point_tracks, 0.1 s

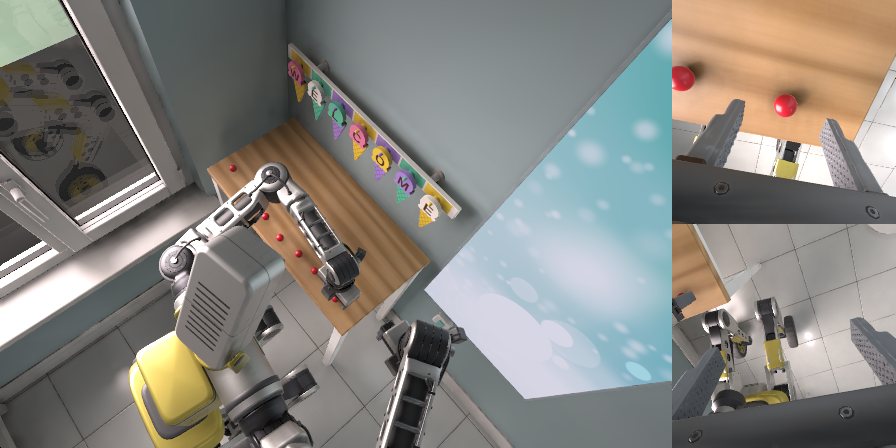R 127 276 869, -8 42 90, 54 78 -32, 110. L 0 190 1166, -8 43 90, 64 71 -28, 67. Base. Camera 1178, 8 -42 -90
0: (412.6, 351.2, 0.761)
1: (379.7, 332.8, 0.890)
2: (417.7, 389.8, 0.849)
10: (338.8, 279.8, 1.057)
11: (345.4, 306.0, 1.153)
12: (324.8, 281.4, 1.178)
base: (0.000, 0.000, 0.000)

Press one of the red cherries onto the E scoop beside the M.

10: (339.1, 281.0, 1.066)
11: (342.2, 302.8, 1.166)
12: (328.5, 286.4, 1.183)
